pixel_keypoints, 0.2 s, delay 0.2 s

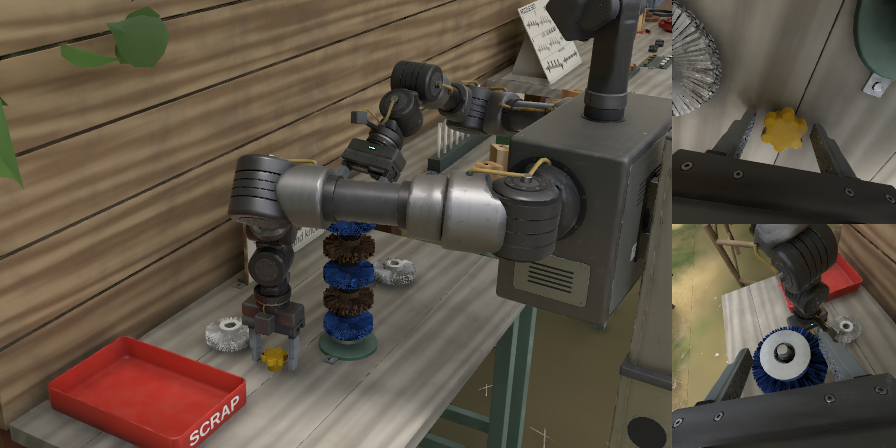R 26 -43 1579, -49 83 -28, -78 -26 58, 80. L -118 258 1621, 0 91 41, 91 17 -37, 67. Camera 914, 0 -91 -41

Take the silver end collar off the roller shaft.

R543388500526470507499458493 L436617500458706500418691500
